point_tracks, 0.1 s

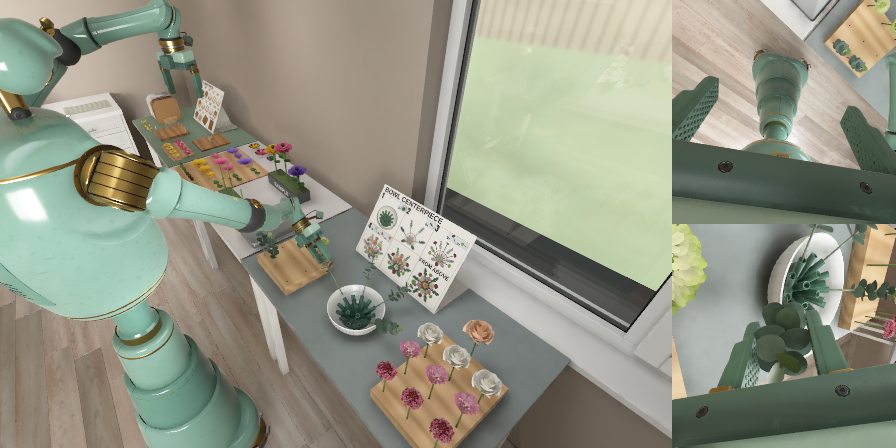R -43 119 1213, 57 82 2, 57 -37 -73, 39. L -479 -421 1109, 3 80 60, 90 24 -37, 110. Base. Camera 1816, -3 -79 -61
0: (303.2, 228.8, 1.210)
1: (318.2, 259.7, 1.235)
2: (327.4, 254.6, 1.192)
10: (172.7, 49.6, 1.037)
11: (199.9, 93.1, 1.085)
12: (169.8, 88.8, 1.133)
base: (0.000, 0.000, 0.000)

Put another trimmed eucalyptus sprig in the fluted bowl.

0: (305.3, 232.9, 1.208)
1: (323.3, 262.2, 1.219)
2: (326.6, 260.5, 1.204)
10: (172.6, 49.6, 1.037)
11: (199.9, 93.1, 1.085)
12: (169.7, 88.8, 1.133)
